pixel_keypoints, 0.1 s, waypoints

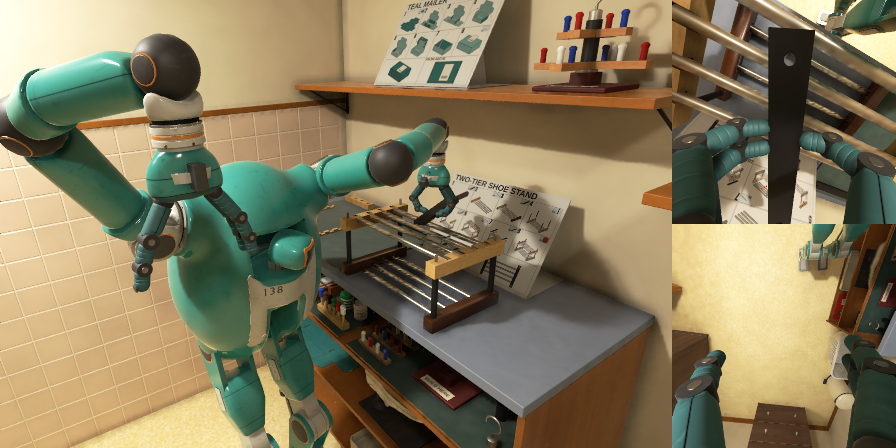R -179 46 553, 4 94 35, 73 -27 63, 126, tips 0 -75 146, 12 74 147, -12 74 147. L 272 -24 1190, 6 93 36, -82 -16 55, 26, tips 0 23 129, 12 -21 130, -12 -21 130. Base. Camera 1485, -4 -93 -36

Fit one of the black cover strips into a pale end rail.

R347417499306579501411526499 L603438438597501440607506441t500487494i500511496m500512495 B500500500
